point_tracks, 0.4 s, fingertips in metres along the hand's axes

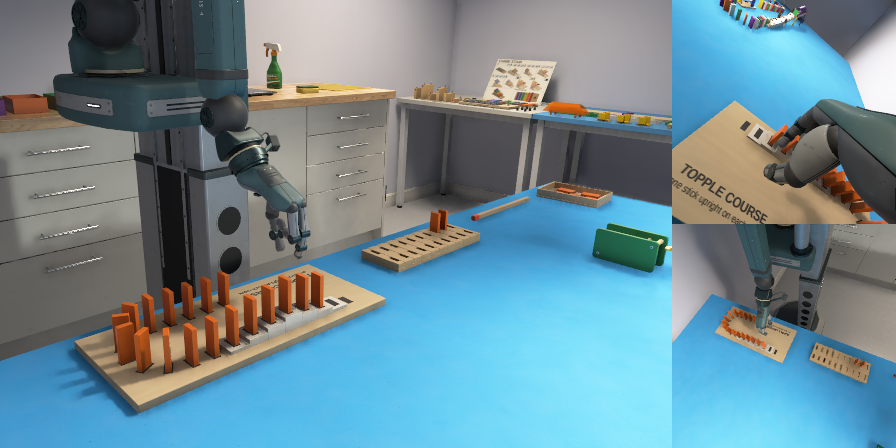R -76 37 935, 7 93 37, 69 22 -69, 17, tips 15 24 125, 16 69 125, 6 44 74. Base. Camera 433, 2 -95 -31
0: (280.3, 175.2, 0.890)
1: (280.9, 243.1, 0.947)
2: (295.4, 248.8, 0.922)
3 thumb: (0.015, 0.024, 0.125)
4 index: (0.016, 0.069, 0.125)
5 middle: (0.006, 0.044, 0.074)
base: (0.000, 0.000, 0.000)

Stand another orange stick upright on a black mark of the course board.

0: (280.8, 175.1, 0.891)
1: (281.1, 243.0, 0.948)
2: (295.8, 248.7, 0.922)
4 index: (0.015, 0.069, 0.125)
base: (-0.076, 0.000, 0.000)
